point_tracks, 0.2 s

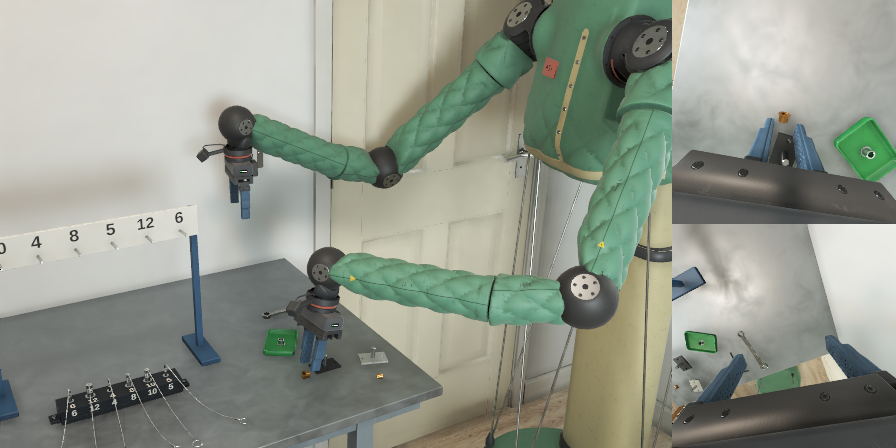R -239 -45 1930, -1 93 37, -33 -35 88, 110. L -53 289 1635, -18 95 24, -58 -30 76, 28. Camera 901, 1 -93 -36
0: (237.2, 158.5, 1.886)
1: (244.9, 213.7, 1.873)
2: (233.2, 196.5, 1.987)
10: (319.8, 307.3, 1.606)
11: (303.3, 355.2, 1.653)
12: (316.0, 365.2, 1.616)

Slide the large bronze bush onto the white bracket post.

0: (237.3, 158.5, 1.886)
1: (245.0, 213.7, 1.873)
2: (233.2, 196.5, 1.987)
10: (319.6, 310.1, 1.606)
11: (303.1, 357.8, 1.654)
12: (315.8, 367.9, 1.617)
